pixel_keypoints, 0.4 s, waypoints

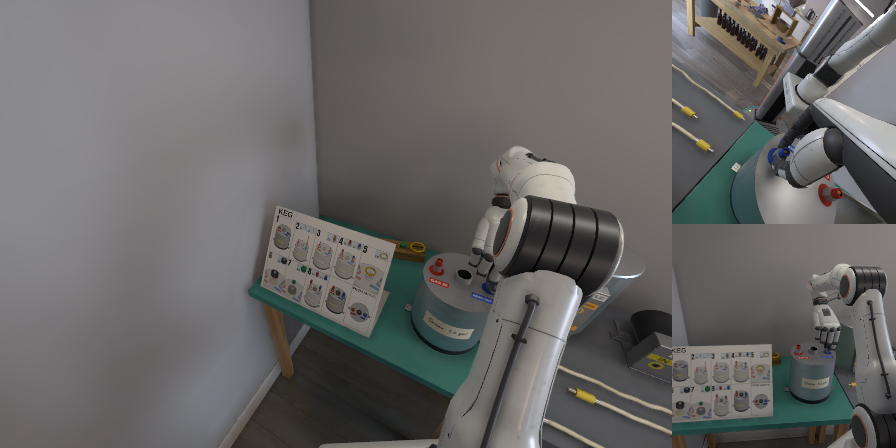R 408 151 697, 2 80 60, -37 56 -74, 8, tips 21 46 176, 23 85 178, 10 64 89, -14 61 79, -31 59 72. Base. Camera 787, 0 -79 -61

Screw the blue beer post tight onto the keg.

R672534500655582496656589504t504510497i501488496m500500501r500500500l501500501 B500500500
